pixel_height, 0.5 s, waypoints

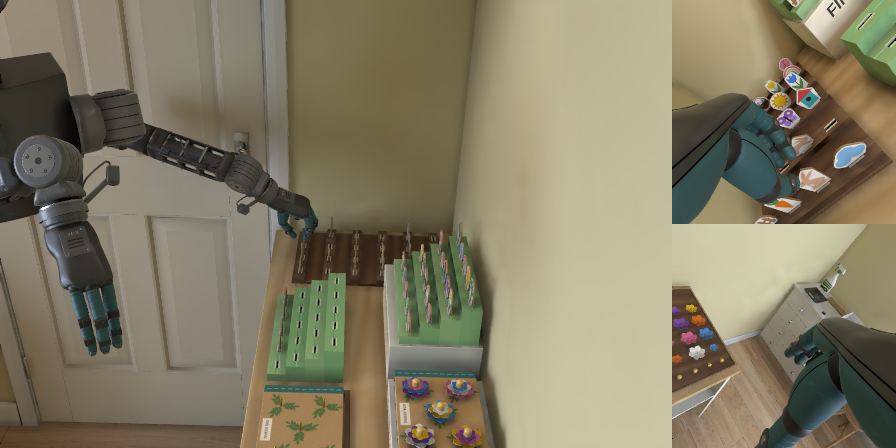R -318 688 860, 0 100 0, 48 0 -88, 96, tips 15 -12 123, 21 106 124, 4 106 125, -13 107 122. L -78 1054 1655, 13 96 24, -99 12 8, 15, tips 15 -32 124, 24 -62 125, 7 -62 125, -10 -40 66. Base. Camera 1151, 1 53 85, 100 -1 0

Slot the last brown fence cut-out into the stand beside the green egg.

L305210093506500500501t500500500i500500500m500500500r500500500 B500500500
